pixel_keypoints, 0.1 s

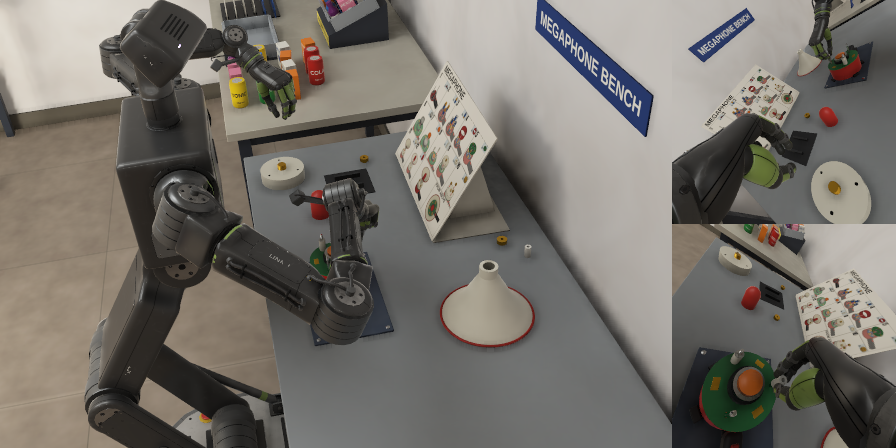R 40 35 1722, 8 78 62, 26 -62 74, 5, tips 15 36 124, 23 55 125, 6 57 125, -10 43 56, -22 41 51. L -143 -291 2042, 25 85 47, -79 -11 61, 19, tips 15 -30 124, 24 -64 125, 7 -64 125, -10 -40 66, -21 -39 59. Base. Camera 1163, -8 -80 -59

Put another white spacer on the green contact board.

R514460502516529503518522500t503510497i498493497m501497499r500500500l500500500 L432269500440333499449334501t500500500m500500500r500500500l500500500 B500500500
